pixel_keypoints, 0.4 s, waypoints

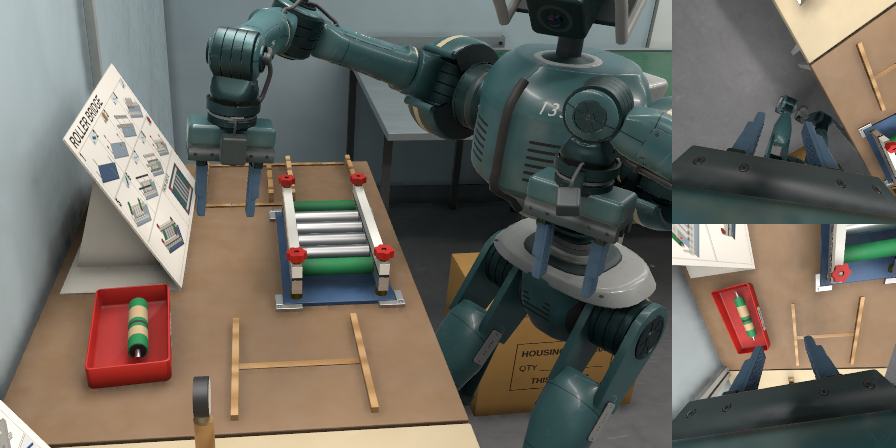R -150 -25 996, -13 89 43, 97 2 26, 55. L 273 62 874, -3 89 46, -75 -32 58, 52. Base. Camera 647, 3 -89 -45

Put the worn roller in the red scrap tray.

done
